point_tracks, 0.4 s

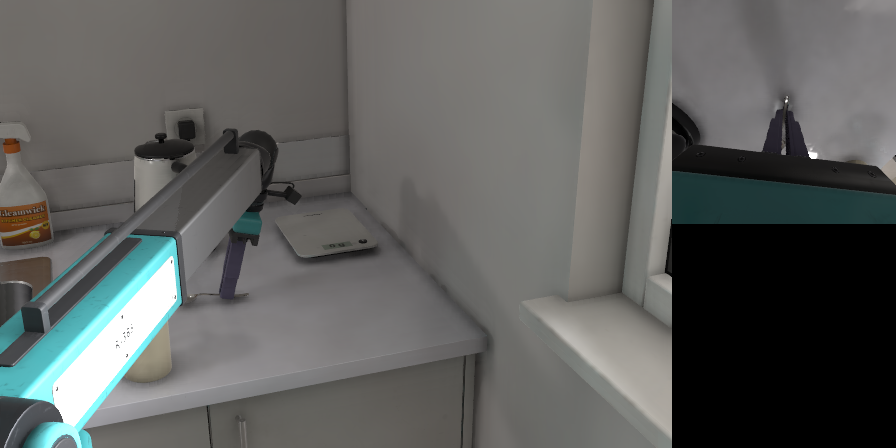R -198 120 1633, -23 92 32, 22 37 -90, 7. Camera 756, -2 -92 -38
0: (238.9, 228.7, 1.594)
1: (225.4, 285.8, 1.645)
2: (227.0, 292.2, 1.621)

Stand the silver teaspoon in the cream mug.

0: (237.9, 215.8, 1.584)
1: (224.5, 274.4, 1.632)
2: (225.7, 279.1, 1.614)
